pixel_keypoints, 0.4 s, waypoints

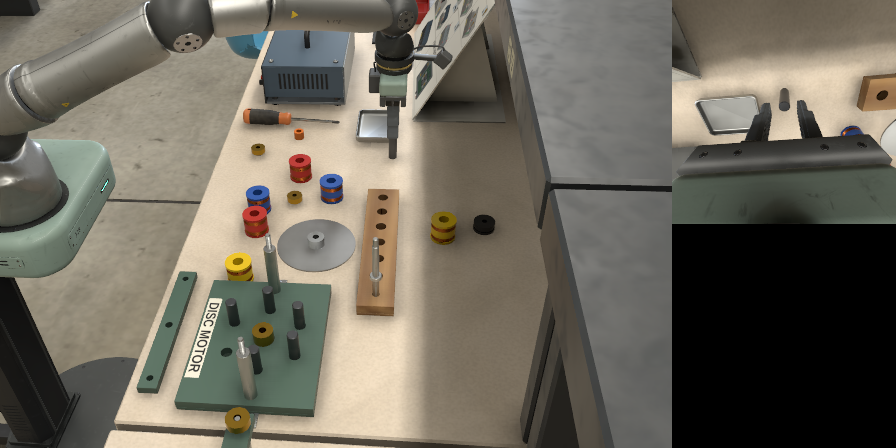R 108 -185 1335, 4 77 64, -10 64 -76, 34. Camera 782, -4 -77 -64

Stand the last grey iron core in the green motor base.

R556286512556358511555381511
